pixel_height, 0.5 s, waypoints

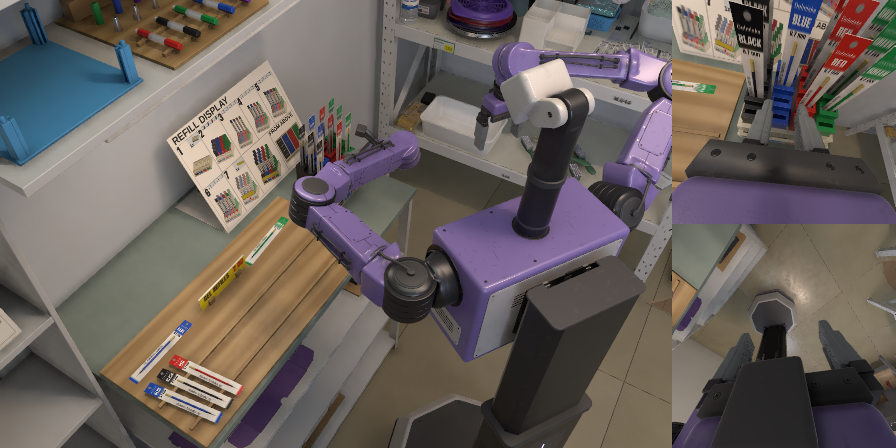R 373 969 1179, 0 100 0, 90 0 43, 94. L 8 1131 1279, -69 57 45, 54 -2 84, 32. Base. Camera 1265, -1 73 68, 100 1 0

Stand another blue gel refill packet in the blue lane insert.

R497136297500500500500 L305210123476495461500 B500500500
